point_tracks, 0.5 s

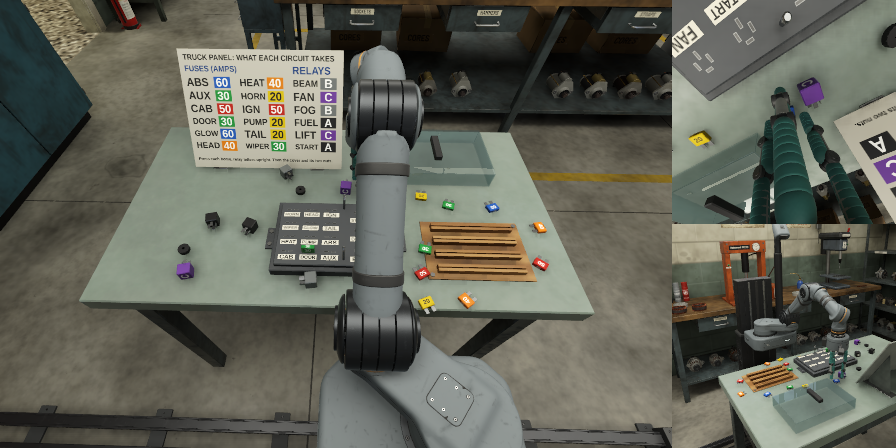R 72 -113 841, 0 59 81, -98 15 -11, 46. Base. Head 2 54. Camera 646, 0 -59 -81
0: (365.5, 144.7, 0.744)
1: (374.2, 178.7, 0.844)
2: (350.0, 182.2, 0.837)
base: (0.000, 0.000, 0.000)
head: (0.030, 0.937)

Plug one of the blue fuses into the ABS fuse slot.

0: (365.0, 152.0, 0.761)
1: (373.8, 184.3, 0.862)
2: (350.1, 187.8, 0.855)
head: (0.028, 0.936)
